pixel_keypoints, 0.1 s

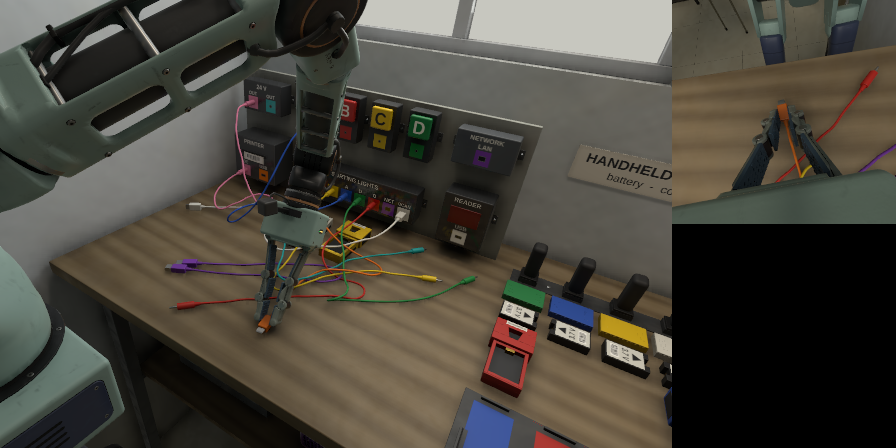R -111 147 668, -28 96 -4, -93 -25 28, 16. Base. Camera 1307, 8 -85 -52

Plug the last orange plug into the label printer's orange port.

R453506489437611495424601496 B500500500
